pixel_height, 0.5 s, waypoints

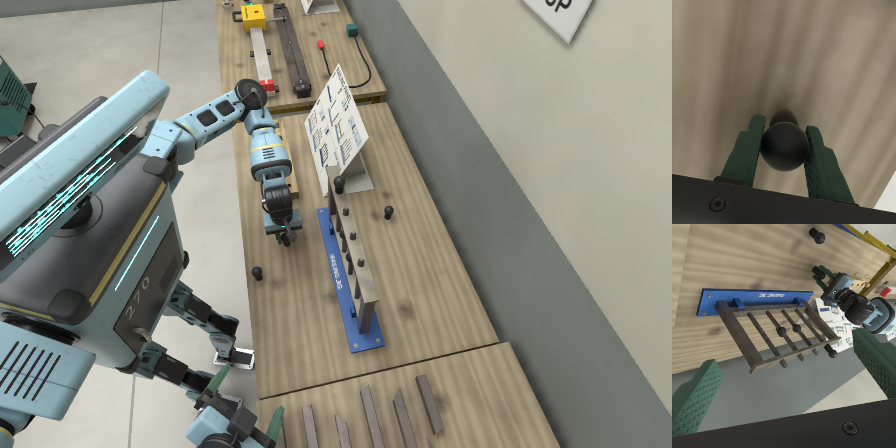R -145 707 131, 13 65 75, -77 -42 49, 110. L -159 1035 658, 0 100 -1, -98 0 -22, 32. Base. Camera 1088, 0 82 57, 100 0 0

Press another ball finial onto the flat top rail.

R250393381 L302205243500500500468 B500500500
